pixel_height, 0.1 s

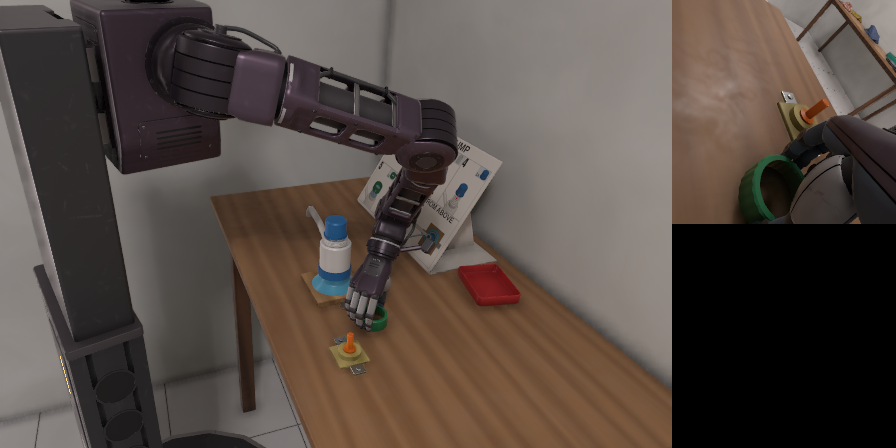R 93 622 807, 0 100 0, -47 0 -88, 49, tips 13 9 104, 18 70 106, 4 70 105, -11 64 102, -23 66 92. Base. Camera 637, 2 47 88, 100 -3 0

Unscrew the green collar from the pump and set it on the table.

R372315015500501500486t500501500i500500500r500500500l500500500 B500500500
